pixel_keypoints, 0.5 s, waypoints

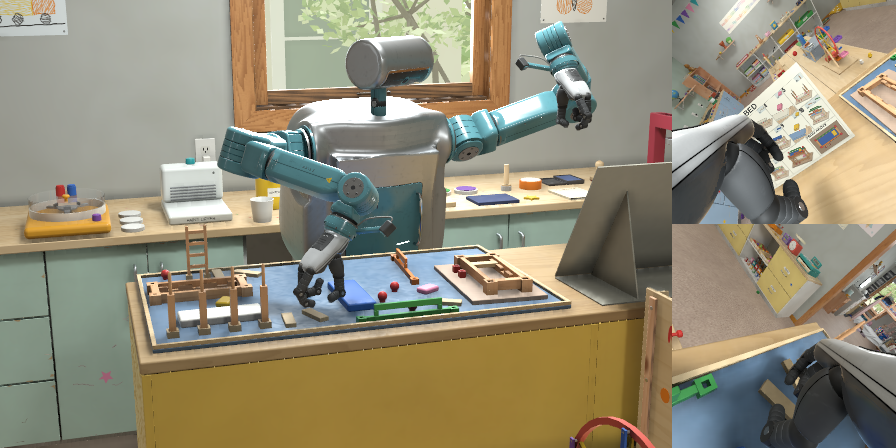R -28 153 1738, 2 97 25, -79 17 -59, 17, tips 17 24 107, 17 70 107, 6 43 74. L 528 -209 2095, 1 97 24, -39 -21 89, 17, tips 17 -24 106, 17 -70 107, 6 -44 75. Base. Camera 591, -1 -97 -24

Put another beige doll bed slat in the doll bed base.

R479536498489626498470633497t500500501i500500500m500500500 L736279500728358501740361499t500500500i500500500m500500500 B500500500
